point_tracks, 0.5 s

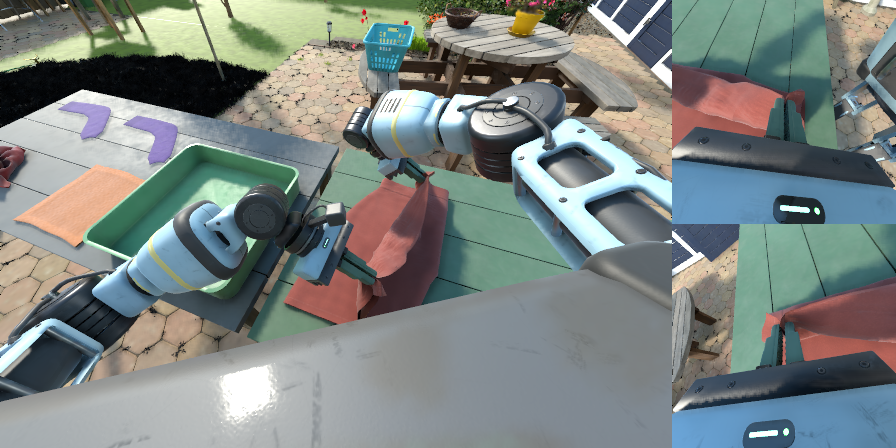R 228 -130 607, 81 46 37, -32 86 -39, 6. L 56 92 399, 78 54 32, -38 81 -44, 4. Base. Head -12 55. Camera 1338, 0 -57 -82
0: (387.2, 149.0, 0.564)
1: (420.0, 171.1, 0.612)
2: (418.3, 178.7, 0.602)
10: (311.5, 239.9, 0.361)
11: (364.3, 280.6, 0.394)
12: (368.5, 268.6, 0.404)
base: (0.000, 0.000, 0.000)
head: (-0.210, 0.959)

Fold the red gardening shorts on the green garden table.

0: (377.6, 154.3, 0.586)
1: (410.0, 175.1, 0.635)
2: (408.2, 182.7, 0.625)
10: (297.0, 245.5, 0.395)
11: (346.9, 281.7, 0.428)
12: (350.6, 272.2, 0.437)
head: (-0.208, 0.959)
